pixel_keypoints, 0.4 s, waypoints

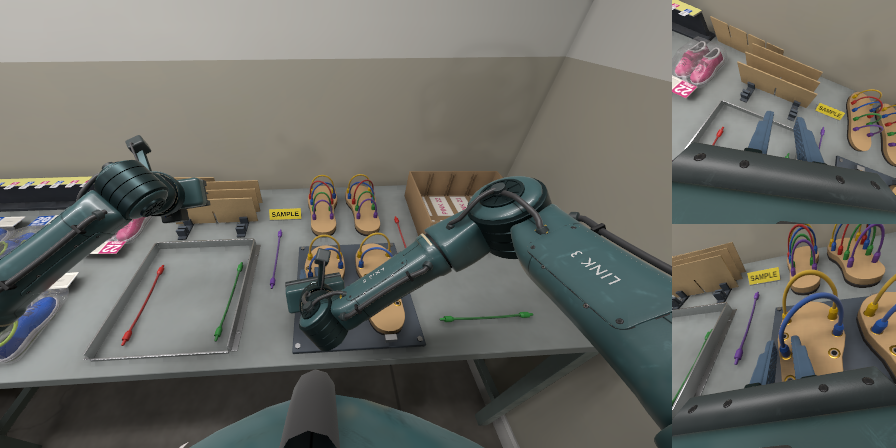R -59 116 606, -20 -18 96, 97 -15 17, 21. L -306 -50 552, -18 -2 98, 97 -17 17, 30. Base. Camera 539, 0 -75 -66

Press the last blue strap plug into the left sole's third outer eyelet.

R479602478466569484480566482 L329456500 B500500500
